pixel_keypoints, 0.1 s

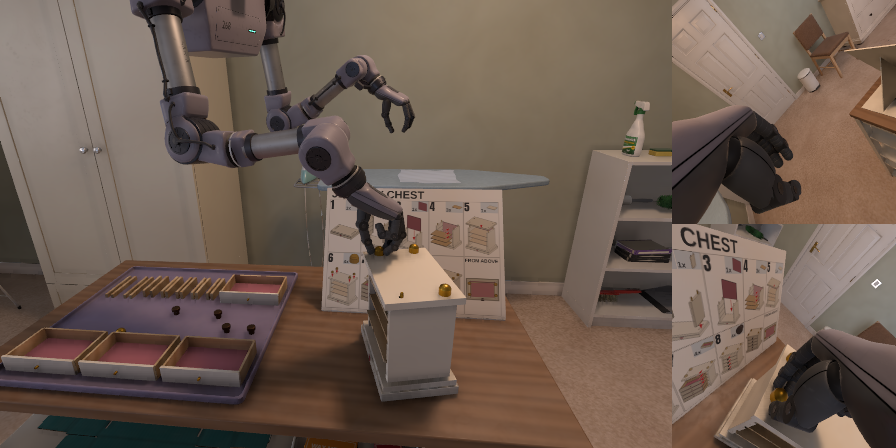R 85 45 742, 2 94 34, 99 -6 11, 15, tips 15 31 125, 22 61 126, 5 60 126, -11 40 66, -27 37 59. L 200 -309 1221, 14 92 37, -92 -2 40, 25, tips 15 -27 124, 22 -67 125, 5 -66 125, -13 -67 122, -32 -68 110. Base. Camera 1329, -2 -94 -35

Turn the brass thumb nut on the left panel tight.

R543445501536533504547534497t501505499i500495499m500498499r500500500l500500500 L558298500552357502568355498t500500500i500500501m500500500r500500500l500500500 B500500500
